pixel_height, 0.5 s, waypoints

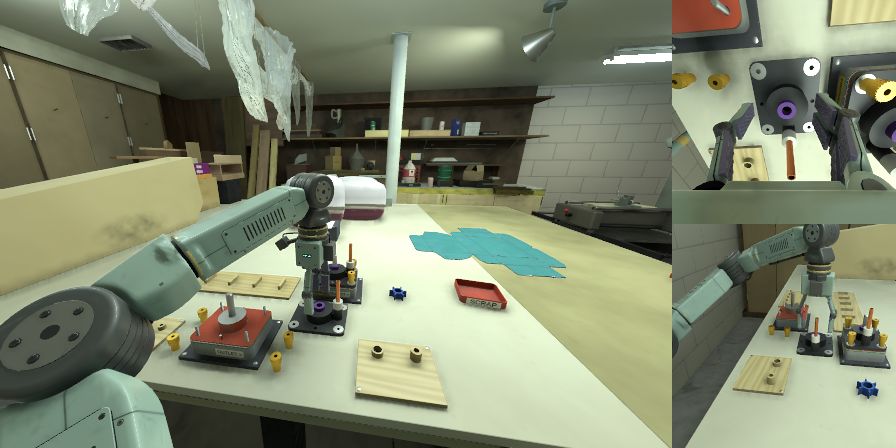R -49 307 453, 0 100 0, 22 0 98, 75. Base. Camera 371, 0 28 96, 100 0 0

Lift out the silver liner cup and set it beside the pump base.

R271284106500592501490 B500500500
